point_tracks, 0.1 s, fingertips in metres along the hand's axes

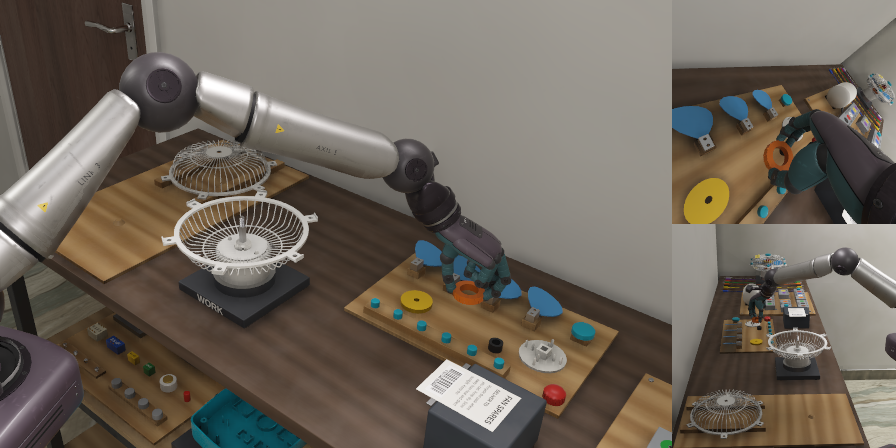R 209 99 1127, -3 85 52, 99 11 -12, 38, tips 16 19 124, 25 72 126, 7 72 125, -10 43 56, -22 42 51. Base. Camera 751, 3 -86 -52
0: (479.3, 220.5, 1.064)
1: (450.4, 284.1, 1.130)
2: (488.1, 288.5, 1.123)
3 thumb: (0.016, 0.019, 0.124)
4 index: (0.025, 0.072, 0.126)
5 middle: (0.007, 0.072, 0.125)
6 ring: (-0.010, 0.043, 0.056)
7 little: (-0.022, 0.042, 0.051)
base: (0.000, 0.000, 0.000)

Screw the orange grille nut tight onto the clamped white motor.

0: (481.7, 203.9, 1.050)
1: (456.9, 269.8, 1.115)
2: (485.6, 273.1, 1.110)
3 thumb: (0.017, 0.042, 0.119)
4 index: (0.023, 0.061, 0.123)
5 middle: (0.006, 0.061, 0.122)
6 ring: (-0.011, 0.043, 0.056)
7 little: (-0.021, 0.041, 0.051)
